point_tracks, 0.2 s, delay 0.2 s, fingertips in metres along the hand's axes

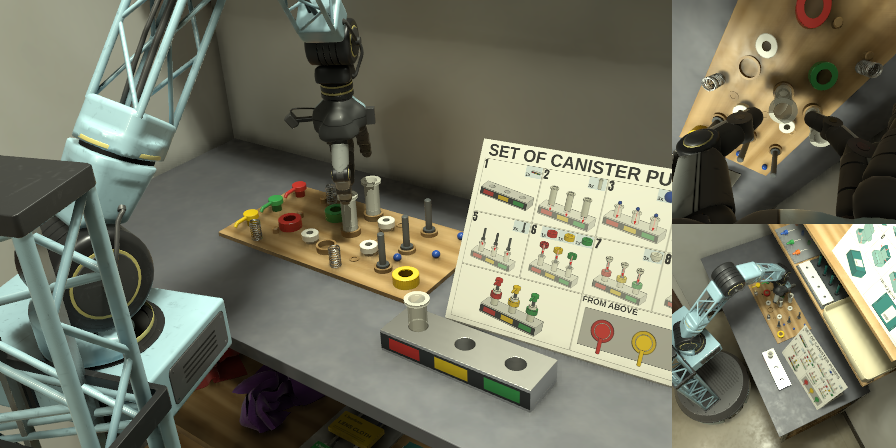R 21 -79 1541, 10 88 47, 11 -48 87, 52, tips 0 -39 176, 30 125 157, 0 36 178, -30 123 158. Camera 1637, -10 -87 -48
0: (339.8, 124.0, 1.485)
1: (344.2, 190.5, 1.510)
2: (347.6, 174.2, 1.572)
3 thumb: (0.000, -0.039, 0.176)
4 index: (0.030, 0.125, 0.157)
5 middle: (0.000, 0.036, 0.178)
6 ring: (-0.030, 0.123, 0.158)

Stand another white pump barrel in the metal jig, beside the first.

0: (341.2, 140.6, 1.499)
1: (345.8, 205.0, 1.529)
2: (348.7, 190.6, 1.583)
3 thumb: (0.000, -0.034, 0.176)
4 index: (0.030, 0.126, 0.157)
5 middle: (0.000, 0.031, 0.178)
6 ring: (-0.030, 0.126, 0.156)
